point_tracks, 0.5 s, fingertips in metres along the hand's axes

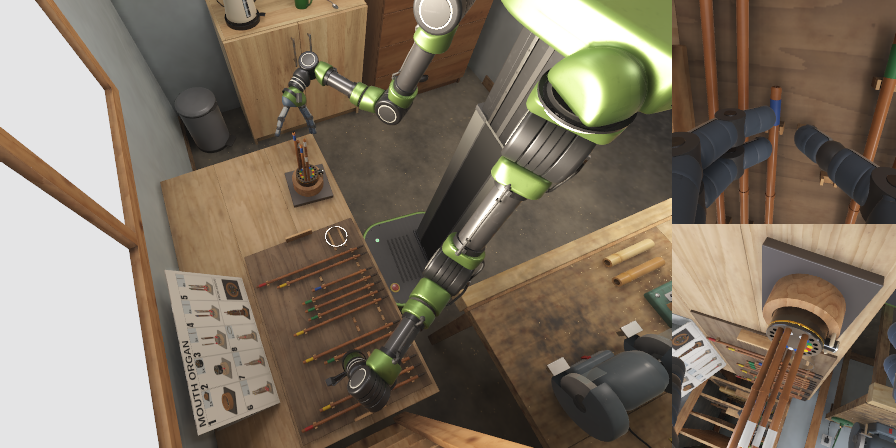R -150 -346 1260, 1 94 35, 82 -21 53, 126, tips 0 -75 146, 12 74 147, -12 74 147. L 56 443 984, 4 57 82, -36 -76 54, 13, tips 0 16 145, 12 -14 146, -12 -15 147. Base. Camera 1911, 0 -45 -90
0: (293.0, 95.8, 1.218)
1: (277.0, 131.5, 1.221)
2: (311.6, 128.9, 1.299)
3 thumb: (0.000, -0.075, 0.146)
4 index: (0.012, 0.074, 0.147)
5 middle: (-0.012, 0.074, 0.147)
10: (354.9, 366.4, 0.885)
11: (352.2, 369.8, 0.993)
12: (356.6, 381.2, 0.975)
13 thumb: (0.000, 0.016, 0.145)
14 index: (0.012, -0.014, 0.146)
15 middle: (-0.012, -0.015, 0.147)
base: (0.000, 0.000, 0.000)

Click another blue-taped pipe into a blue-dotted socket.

0: (292.9, 95.8, 1.218)
1: (277.0, 131.6, 1.221)
2: (311.6, 128.9, 1.299)
10: (353.6, 371.2, 0.897)
11: (352.2, 374.1, 1.005)
12: (356.8, 385.4, 0.987)
14 index: (0.012, -0.015, 0.147)
